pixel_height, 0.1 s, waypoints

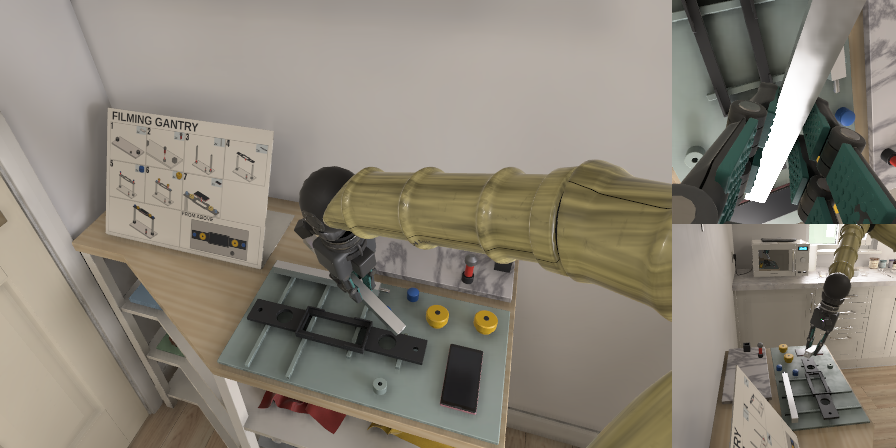R 5 612 547, 12 96 23, 72 -25 64, 19. Camera 765, -3 66 75, 100 5 0

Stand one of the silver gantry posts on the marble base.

R385263168522516509481
